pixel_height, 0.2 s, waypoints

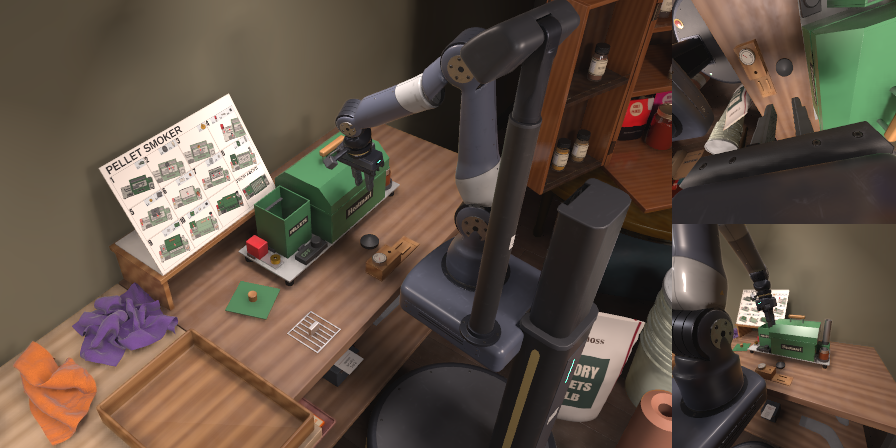R 59 1021 1307, 13 98 17, -79 0 61, 25. Base. Camera 1278, -1 66 75, 100 1 0

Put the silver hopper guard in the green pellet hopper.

R363182257500500500500 B473492500
